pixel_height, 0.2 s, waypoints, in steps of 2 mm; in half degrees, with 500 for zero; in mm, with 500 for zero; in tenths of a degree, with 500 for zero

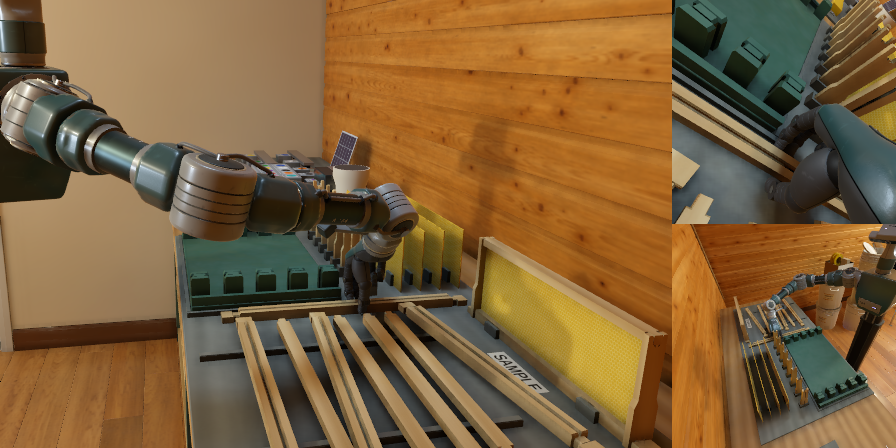R 55 433 1094, 0 100 0, -25 0 97, 32, tips 15 23 124, 23 69 125, 6 71 125, -10 40 66, -21 39 59. Base. Camera 1323, 1 25 97, 100 -3 0

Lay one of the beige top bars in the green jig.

R357302444500500500499t500502500i501501501m500498500r500500500l500500501 B500500500
